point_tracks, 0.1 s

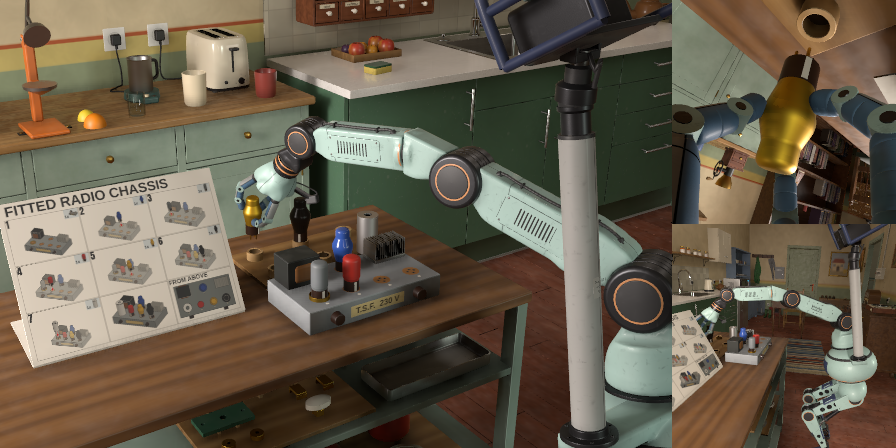R -182 -30 1932, -50 58 64, -59 31 -74, 35, tips 0 -23 146, 25 15 146, -21 14 145. Base. Camera 854, 0 -92 -39
0: (277.6, 176.1, 1.855)
1: (261.1, 205.6, 1.953)
2: (244.5, 213.1, 1.912)
3: (0.000, -0.023, 0.146)
4: (0.025, 0.015, 0.146)
5: (-0.021, 0.014, 0.145)
base: (0.000, 0.000, 0.000)

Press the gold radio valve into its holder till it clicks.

0: (277.5, 176.1, 1.855)
1: (258.9, 206.6, 1.948)
2: (246.8, 212.1, 1.918)
3: (0.000, 0.006, 0.128)
4: (-0.011, -0.006, 0.120)
5: (0.013, -0.008, 0.120)
